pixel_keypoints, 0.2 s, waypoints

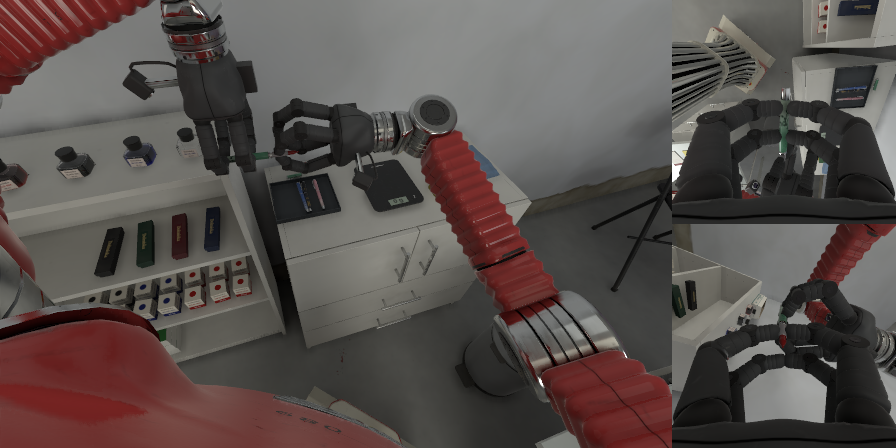R -94 -119 436, -99 12 -9, 5 -30 -95, 3, tips 18 -10 130, 18 8 130, -18 6 129, -18 -6 129. L -141 -90 433, 1 63 77, -17 -76 63, 3, tips 19 10 129, 18 -9 129, -18 -10 130, -18 10 129. Camera 1490, 0 -64 -77

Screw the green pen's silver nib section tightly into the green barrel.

R515374514438393506435377526t500505497i500492495m500494497r500506497 L376283500404401496403413503t500497498i500507496m500508495r500492495
